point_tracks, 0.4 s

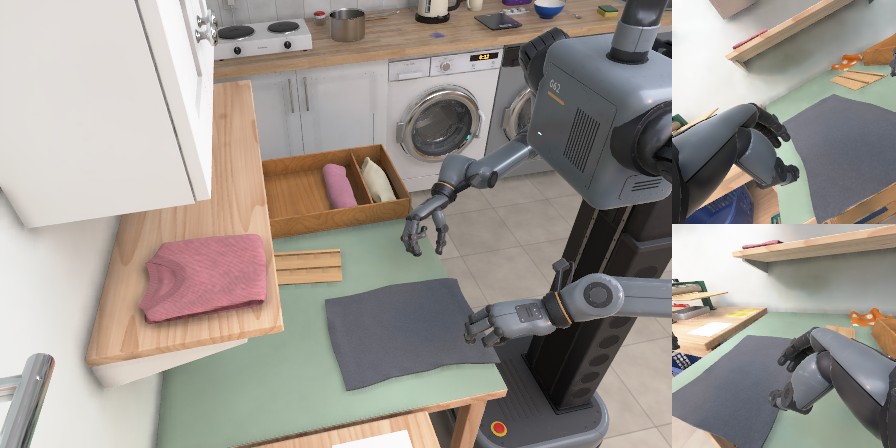R 220 61 1130, 6 100 -5, -97 5 -22, 39, tips 17 19 123, 26 74 125, 6 74 124, -13 40 66. L 292 217 926, -29 62 73, 95 11 29, 39, tips 16 -20 124, 26 -74 125, 6 -75 125, -13 -40 66. Base. Camera 1699, -5 -77 -64
0: (423.0, 198.7, 1.136)
1: (438.0, 247.5, 1.136)
2: (415.1, 249.1, 1.124)
3: (0.017, 0.019, 0.123)
4: (0.026, 0.074, 0.125)
5: (0.006, 0.074, 0.124)
6: (-0.013, 0.040, 0.066)
10: (518.7, 303.1, 0.839)
11: (495.9, 333.5, 0.935)
12: (470.5, 332.4, 0.918)
13: (0.016, -0.020, 0.124)
14: (0.026, -0.074, 0.125)
15: (0.006, -0.075, 0.125)
16: (-0.013, -0.040, 0.066)
base: (0.000, 0.000, 0.000)

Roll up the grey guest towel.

0: (422.0, 198.6, 1.130)
1: (436.6, 247.7, 1.134)
2: (413.6, 249.3, 1.121)
10: (515.6, 301.8, 0.839)
11: (493.9, 332.9, 0.934)
12: (468.2, 332.0, 0.917)
13: (0.017, -0.020, 0.124)
14: (0.026, -0.075, 0.125)
